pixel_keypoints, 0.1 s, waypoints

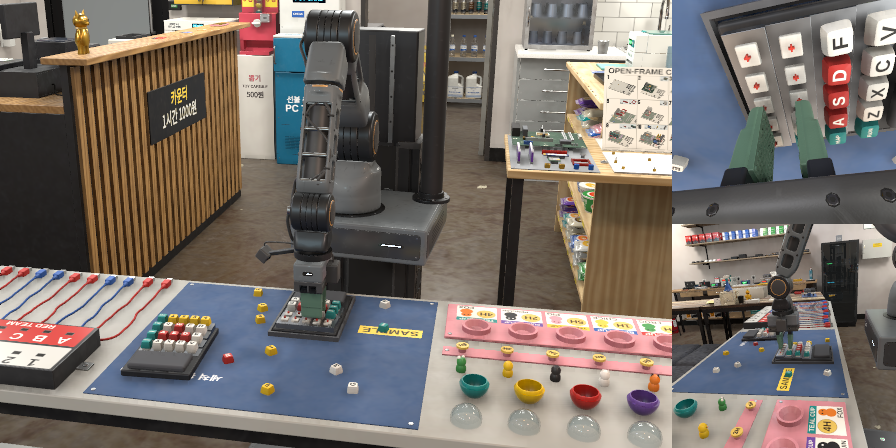R -42 156 1448, 0 95 32, 18 -31 93, 21. Base. Camera 651, 0 -95 -31

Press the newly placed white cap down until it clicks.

R477531500475626501479616498 B500500500
